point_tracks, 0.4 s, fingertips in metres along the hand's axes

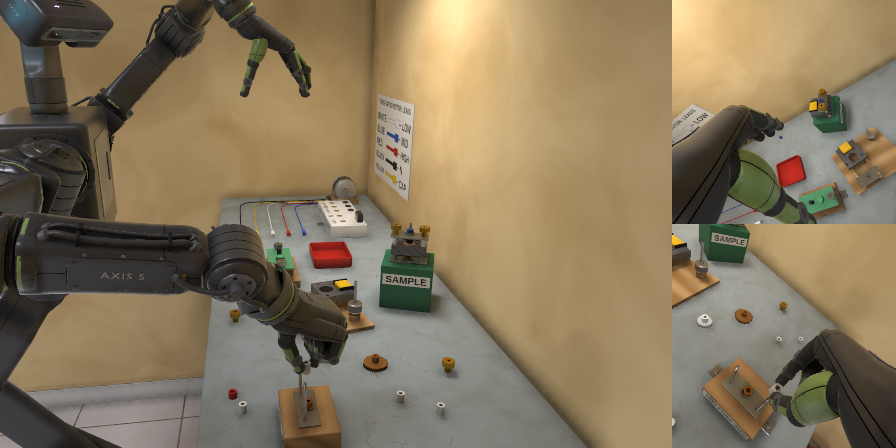R -39 186 700, -8 87 48, 87 -17 45, 0, tips 15 36 124, 16 58 125, 7 44 66, -10 42 59, -22 41 53. L -116 -255 995, -2 95 32, -96 7 -28, 96, tips 15 12 123, 21 -106 124, 4 -106 125, -13 -107 122, -28 -104 102. Base. Camera 530, 2 -95 -32
0: (311.5, 288.9, 0.642)
1: (299.6, 363.1, 0.695)
2: (313.1, 358.7, 0.705)
3 thumb: (0.015, 0.036, 0.124)
4 index: (0.016, 0.058, 0.125)
5 middle: (0.007, 0.044, 0.066)
6 ring: (-0.010, 0.042, 0.059)
7 little: (-0.022, 0.041, 0.053)
10: (273.4, 22.9, 0.957)
11: (244.0, 89.9, 0.979)
12: (303.9, 89.8, 1.012)
13 thumb: (0.015, 0.012, 0.123)
14 index: (0.021, -0.106, 0.124)
15 middle: (0.004, -0.106, 0.125)
16 ring: (-0.013, -0.107, 0.122)
17 little: (-0.028, -0.104, 0.102)
base: (0.000, 0.000, 0.000)

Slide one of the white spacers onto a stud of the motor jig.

0: (310.9, 293.1, 0.640)
1: (298.8, 366.6, 0.694)
2: (312.2, 362.2, 0.704)
3 thumb: (0.015, 0.042, 0.122)
4 index: (0.017, 0.052, 0.123)
5 middle: (0.007, 0.044, 0.065)
7 little: (-0.021, 0.041, 0.053)
10: (274.4, 23.3, 0.958)
11: (245.0, 90.2, 0.979)
12: (304.7, 90.2, 1.012)
